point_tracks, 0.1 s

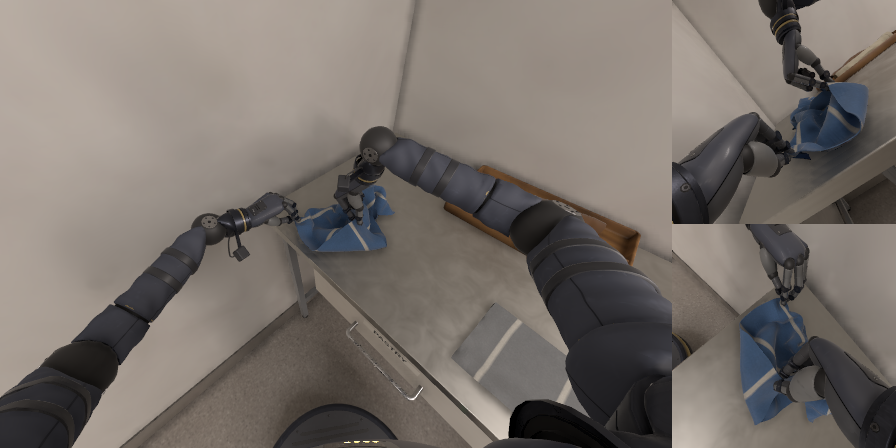R 52 -11 672, 29 78 56, -73 -20 65, 0, tips 15 38 126, 17 51 126, 7 45 63, -10 42 56, -22 41 51. L -115 -16 726, 51 22 83, -62 77 17, 0, tips 13 -46 123, 22 -51 126, 3 -48 124, -13 -47 122, -27 -49 109. Base. Head -8 49. Camera 1437, 0 -66 -75
0: (342.4, 178.3, 0.605)
1: (358.0, 219.6, 0.666)
2: (351.9, 218.1, 0.679)
3: (0.015, 0.038, 0.126)
4: (0.017, 0.051, 0.126)
5: (0.007, 0.045, 0.063)
6: (-0.010, 0.042, 0.056)
7: (-0.022, 0.041, 0.051)
10: (262.0, 205.4, 0.627)
11: (291.7, 220.1, 0.728)
12: (295.9, 214.6, 0.725)
13: (0.013, -0.046, 0.123)
14: (0.022, -0.051, 0.126)
15: (0.003, -0.048, 0.124)
16: (-0.013, -0.047, 0.122)
17: (-0.027, -0.049, 0.109)
base: (0.000, 0.000, 0.000)
head: (-0.148, 0.851)

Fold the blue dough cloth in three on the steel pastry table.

0: (345.6, 176.9, 0.597)
1: (358.7, 219.1, 0.660)
2: (352.6, 217.2, 0.673)
3: (0.019, 0.073, 0.109)
4: (0.023, 0.019, 0.109)
5: (0.007, 0.044, 0.063)
6: (-0.011, 0.042, 0.057)
7: (-0.021, 0.041, 0.052)
10: (262.0, 205.5, 0.626)
11: (291.7, 220.1, 0.728)
12: (295.9, 214.6, 0.725)
13: (0.018, -0.071, 0.110)
14: (0.019, -0.033, 0.118)
15: (0.004, -0.042, 0.121)
16: (-0.013, -0.048, 0.121)
